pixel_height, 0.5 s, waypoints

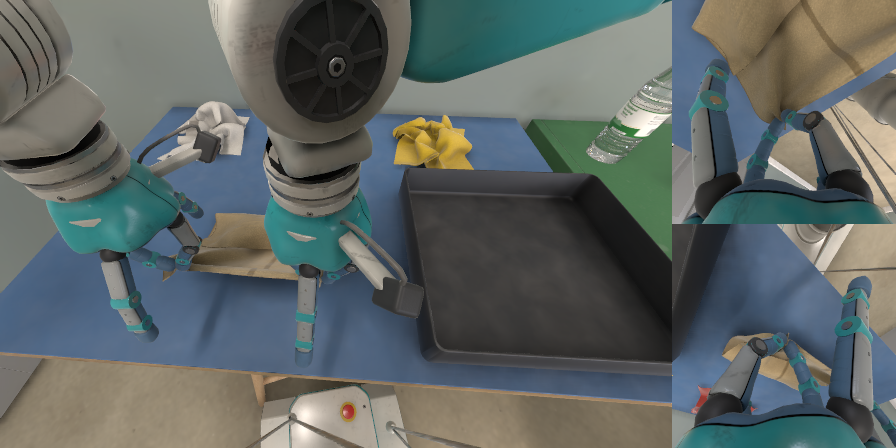R -15 249 128, 0 100 -1, -99 0 17, 0, tips 0 -5 124, 82 0 119, 0 8 124, -77 0 121. L -179 250 143, 1 100 0, 100 -1 4, 0, tips 0 5 123, 75 0 122, 0 -8 123, -75 0 122. Base. Head -9 52. Camera 343, 0 79 62, 100 0 0

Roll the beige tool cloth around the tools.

R325220126497497500500t500517490i502500498m500477485r500500500 L180210124498502500500t500486491i500500500m500520487r500500500
